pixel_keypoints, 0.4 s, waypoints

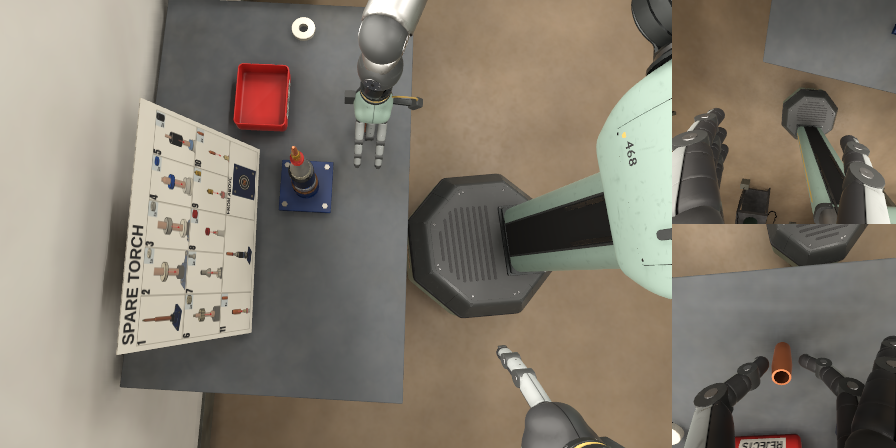R 75 -233 875, 1 13 99, -5 99 -13, 34, tips 0 -27 145, 23 103 129, 0 25 146, -23 103 129. L 235 250 504, 1 14 99, -9 -99 14, 126, tips 0 76 145, 23 -74 147, 0 -74 147, -23 -74 147. Base. Camera 880, 0 -14 -99

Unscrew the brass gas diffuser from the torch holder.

R538293430533318440531349440t500504499i500499501m500494499r500499501 L730844500668696500685864500 B500500500
